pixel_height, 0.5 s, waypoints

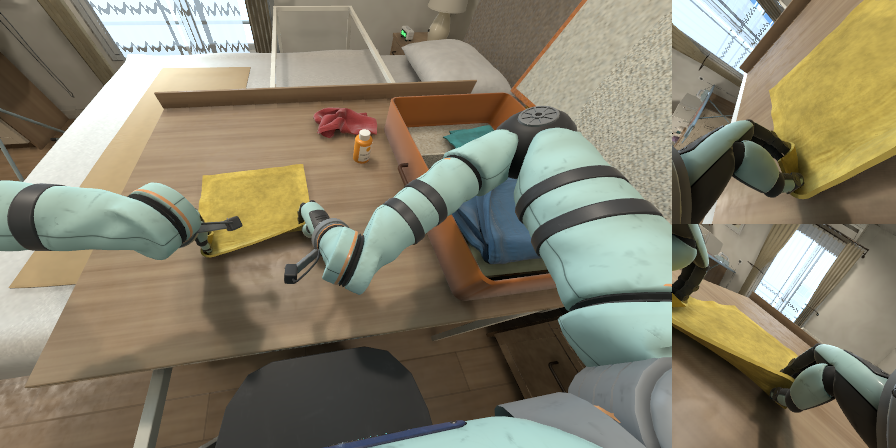R -56 406 258, -29 92 27, -23 -34 91, 1, tips 13 34 104, 18 47 106, 3 48 105. L -254 409 220, -3 100 -9, 54 -6 -84, 22, tips 13 -22 105, 18 -56 105, 4 -57 105. Base. Head -9 46. Camera 430, 2 84 55, 100 -3 0

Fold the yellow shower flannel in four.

R303226024500500500499t501513495i499489496m500495498 L180243020502526489512t499506500i500492500m500494500 B500500500
